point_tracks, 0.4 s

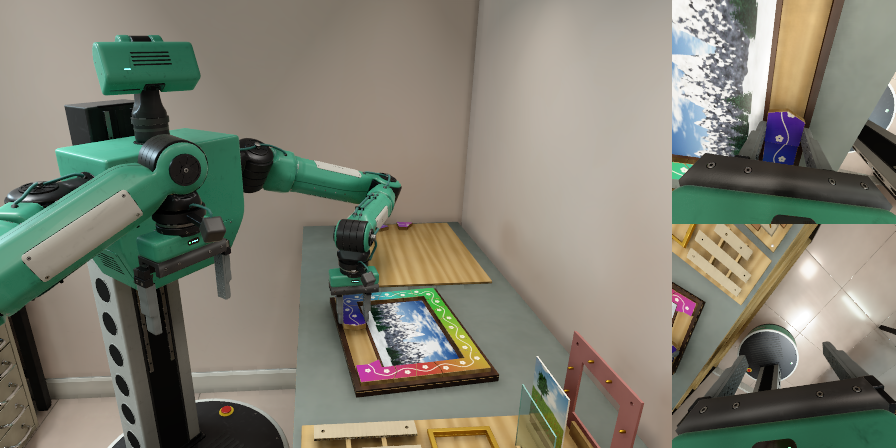R -209 119 688, 1 94 34, -60 28 -75, 110. L 41 221 1138, 1 94 35, -99 6 -13, 50. Base. Camera 638, -1 -94 -35
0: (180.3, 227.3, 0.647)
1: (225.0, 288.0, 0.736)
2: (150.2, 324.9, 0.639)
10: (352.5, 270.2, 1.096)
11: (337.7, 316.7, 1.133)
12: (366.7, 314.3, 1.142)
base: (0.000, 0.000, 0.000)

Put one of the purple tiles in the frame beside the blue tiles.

0: (180.3, 227.3, 0.647)
1: (225.1, 288.1, 0.736)
2: (150.2, 325.0, 0.639)
10: (352.5, 272.4, 1.099)
11: (339.8, 318.5, 1.138)
12: (364.6, 316.5, 1.145)
